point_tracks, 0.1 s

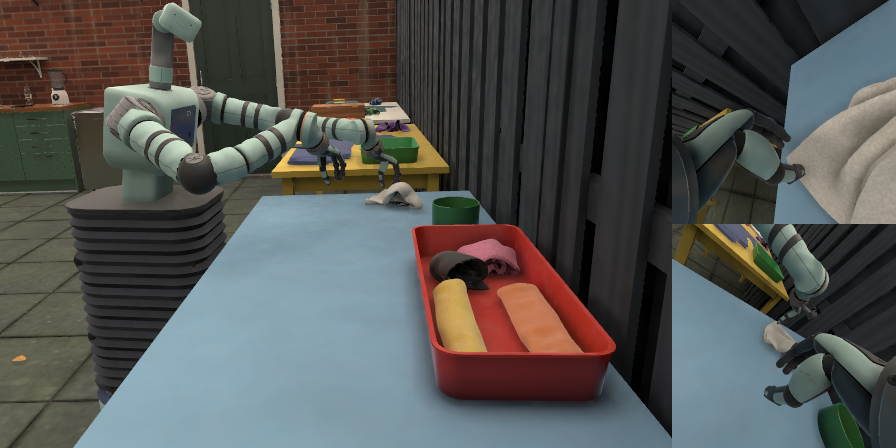R -8 -124 1472, 15 90 41, 60 -41 68, 29, tips 13 19 104, 18 60 106, 3 60 106. L 173 -131 1751, 2 96 28, -83 17 -53, 35, tips 13 -16 104, 18 -63 105, 3 -63 105. Base. Camera 425, -4 -96 -29
0: (325.1, 135.3, 1.422)
1: (326.5, 180.8, 1.455)
2: (337.3, 174.5, 1.488)
3: (0.013, 0.019, 0.104)
4: (0.018, 0.060, 0.106)
5: (0.003, 0.060, 0.106)
10: (388.4, 145.9, 1.718)
11: (381.3, 183.9, 1.737)
12: (394.6, 181.7, 1.766)
13: (0.013, -0.016, 0.104)
14: (0.018, -0.063, 0.105)
15: (0.003, -0.063, 0.105)
base: (0.000, 0.000, 0.000)

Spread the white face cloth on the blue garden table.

5: (0.003, 0.059, 0.106)
10: (389.4, 150.5, 1.724)
11: (381.8, 188.2, 1.741)
12: (394.7, 186.3, 1.771)
